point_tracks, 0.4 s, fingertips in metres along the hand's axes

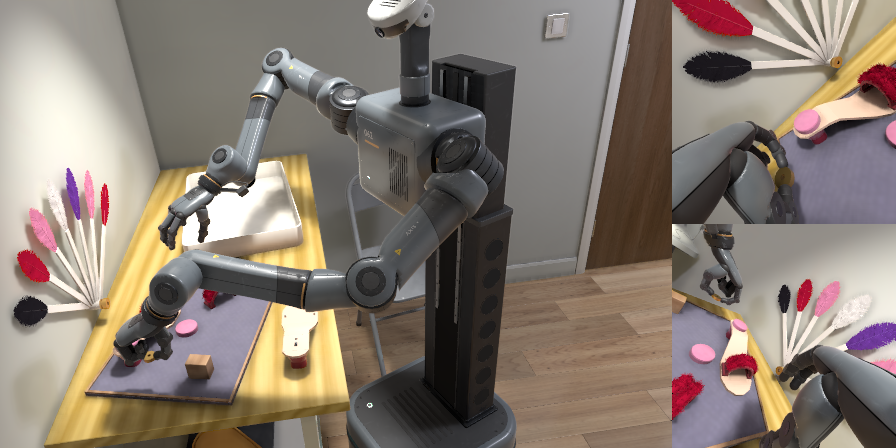R -377 40 1340, -20 90 38, -73 13 -67, 67, tips 17 5 124, 27 89 125, 6 89 124, -13 40 66. L -374 271 1069, 8 86 50, 100 -6 -6, 10, tips 17 -28 107, 25 -64 109, 6 -45 64, -13 -42 57. Base. Camera 815, -8 -86 -50
0: (189.5, 194.9, 1.294)
1: (200.7, 236.5, 1.370)
2: (168.7, 241.6, 1.311)
3 thumb: (0.017, 0.005, 0.124)
4 index: (0.027, 0.089, 0.125)
5 middle: (0.006, 0.089, 0.124)
6 ring: (-0.013, 0.040, 0.066)
10: (131.9, 311.8, 1.009)
11: (155.6, 358.1, 1.068)
12: (140.9, 358.8, 1.070)
13 thumb: (0.017, -0.028, 0.107)
14 index: (0.025, -0.064, 0.109)
15 middle: (0.006, -0.045, 0.064)
16 ring: (-0.013, -0.042, 0.057)
base: (0.000, 0.000, 0.000)

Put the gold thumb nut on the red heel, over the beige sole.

0: (189.8, 194.9, 1.294)
1: (201.0, 236.5, 1.370)
2: (168.9, 241.6, 1.310)
3 thumb: (0.016, 0.005, 0.124)
4 index: (0.027, 0.088, 0.125)
5 middle: (0.006, 0.088, 0.124)
10: (178.0, 302.3, 0.988)
11: (197.4, 351.0, 1.045)
12: (188.4, 349.7, 1.051)
13 thumb: (0.018, -0.033, 0.105)
14 index: (0.025, -0.057, 0.106)
16 ring: (-0.014, -0.042, 0.058)
base: (0.000, 0.000, 0.001)
